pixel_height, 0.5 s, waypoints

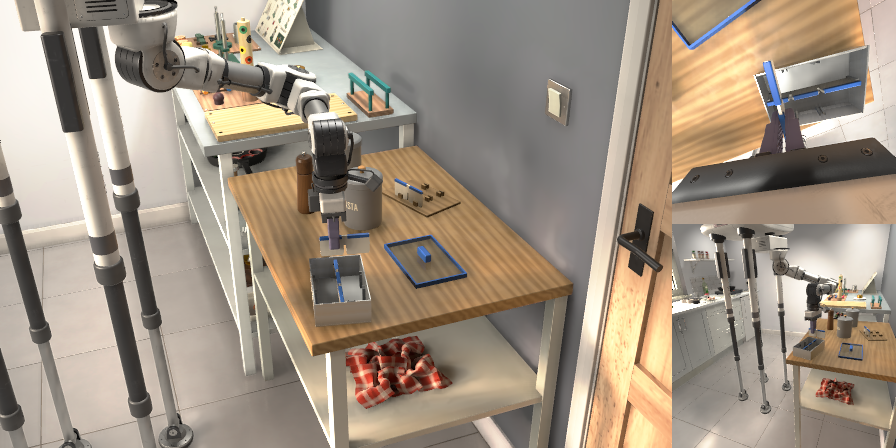R -32 756 1308, 1 100 0, 8 0 -100, 6. Base. Camera 864, -2 48 88, 100 4 0

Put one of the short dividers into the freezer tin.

R325249095500499500494 B500500500
